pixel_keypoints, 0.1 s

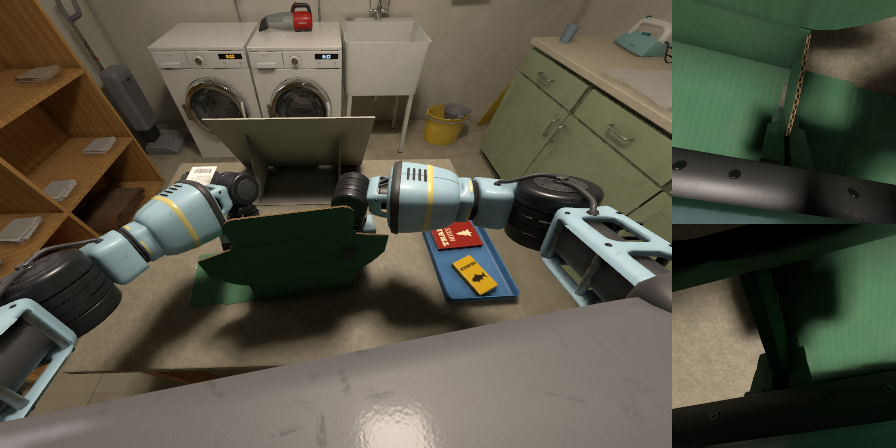R 30 77 641, 0 63 78, -99 12 -10, 10. L -197 115 615, 8 92 39, -99 12 -10, 3. Base. Head -10 52. Camera 576, 0 -62 -78

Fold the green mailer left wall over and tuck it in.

R513503511514545509506546510 L410503505416569505423568504 B500500500 E501500
